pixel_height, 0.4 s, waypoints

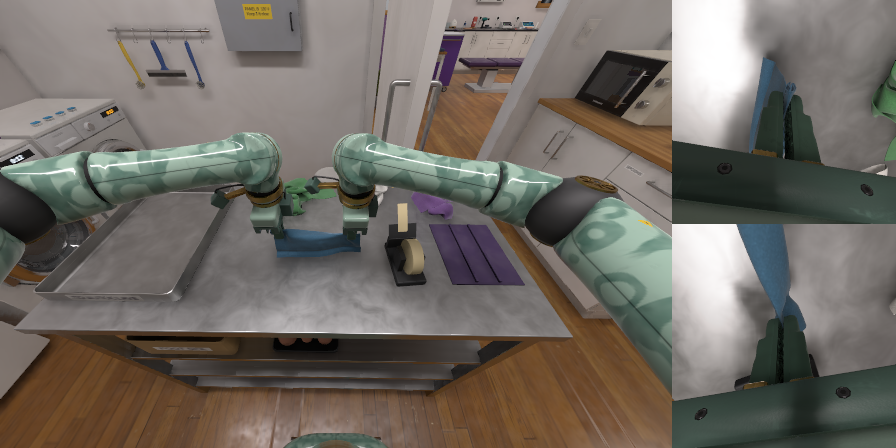R 37 388 357, 0 99 14, 1 -14 99, 3. L -134 388 361, 0 99 13, -1 -13 99, 4. Base. Head 0 45. Camera 477, 0 71 71, 100 0 0

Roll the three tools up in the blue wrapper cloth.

R350232088503500500498 L278231088504500500499 B500500500 E500500
